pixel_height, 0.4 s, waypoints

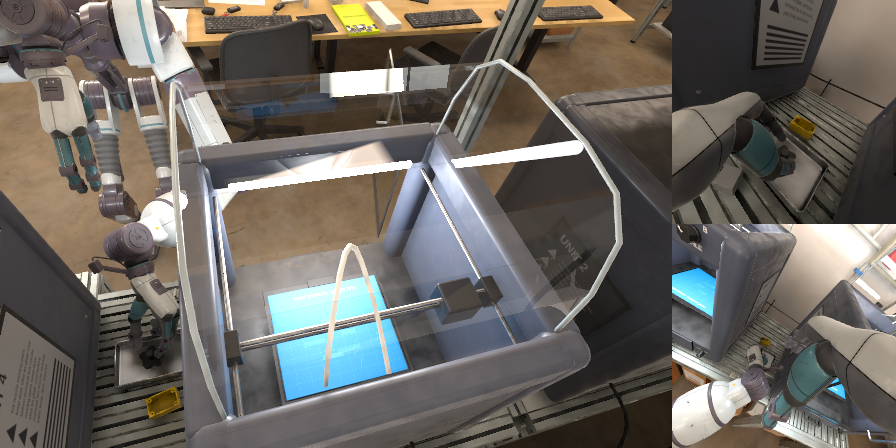R -424 588 569, 0 100 0, 26 0 -97, 119, tips 21 -14 152, 30 130 154, 6 130 155. L -355 967 328, -20 71 -67, -96 0 29, 20, tips 21 -30 153, 22 -86 155, 9 -55 90. Camera 1023, 8 80 60, 100 -9 0

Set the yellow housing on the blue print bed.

R091156435 L157340089510476504520t500515500i499486500m500501502
